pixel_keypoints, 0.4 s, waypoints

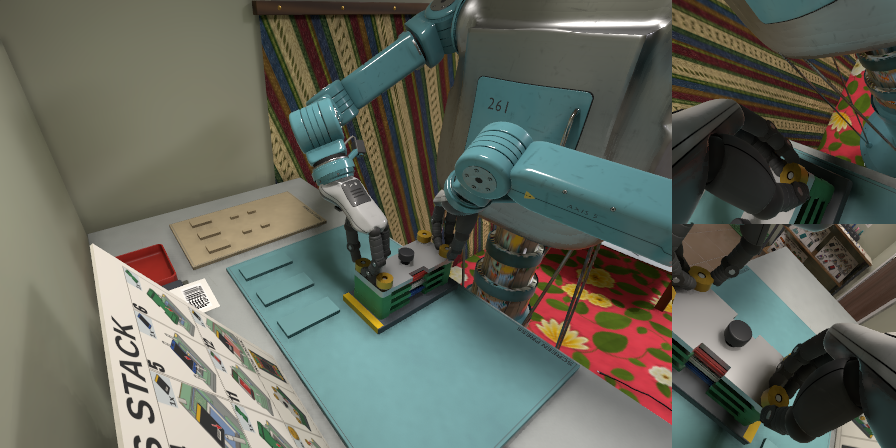R 43 59 570, -1 85 53, 59 43 -69, 18, tips 16 32 124, 24 65 125, 6 65 124. L 191 40 600, 0 86 51, 8 51 -86, 17, tips 16 -31 124, 24 -63 125, 6 -63 124. Base. Camera 443, 0 -86 -52

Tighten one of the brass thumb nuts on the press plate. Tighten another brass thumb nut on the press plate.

R529454498525541505528566487t500499500i500501500m501502500 L622436501606541503612523502t500502500i500498500m500498500
